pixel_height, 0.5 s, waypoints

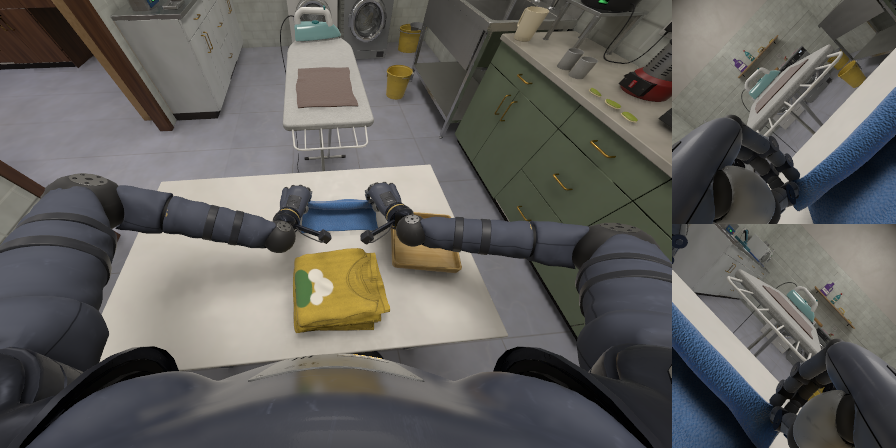R 111 556 445, -8 85 52, -34 -51 79, 0, tips 16 45 121, 21 57 125, 4 55 125, -12 50 122, -28 53 109. L -97 556 437, -2 85 52, -19 51 -84, 0, tips 17 -45 122, 23 -59 126, 4 -55 125, -12 -51 122, -27 -53 109. Base. Head 0 57. Camera 621, 0 84 54, 100 0 0

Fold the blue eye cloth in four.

R370204051494501503501t503520490i499483493m501494497r500500500l500500500 L304207050495498496501t502479489i498518493m500506497r500500500l500500500 B500500500 E499500
